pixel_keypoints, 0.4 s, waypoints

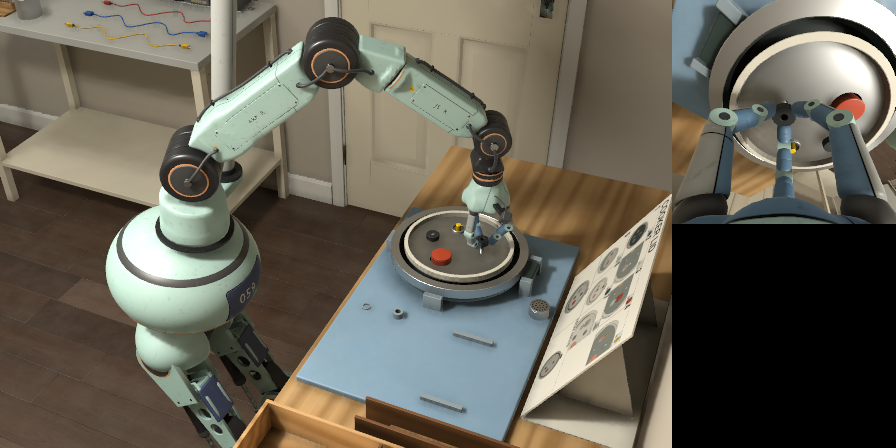R 307 30 1793, 4 80 60, -97 -11 21, 20, tips 0 -19 145, 16 9 146, -15 9 145. Base. Camera 2045, -3 -80 -60

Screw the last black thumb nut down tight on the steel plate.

R648451502651523503638521501t500519490i475486483m524489485 B500500500
